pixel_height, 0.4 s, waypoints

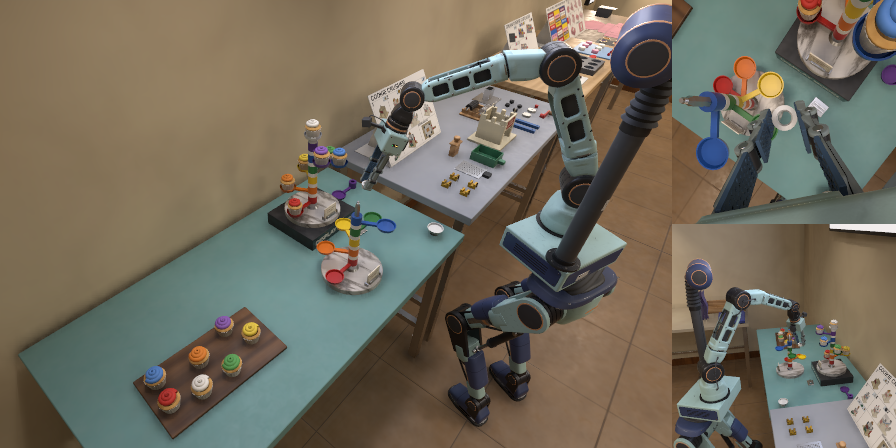R 126 717 1063, -34 94 -5, -15 0 99, 30. Base. Camera 996, 3 64 76, 100 -4 0

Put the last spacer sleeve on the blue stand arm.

R360189326497499511470 B500500500
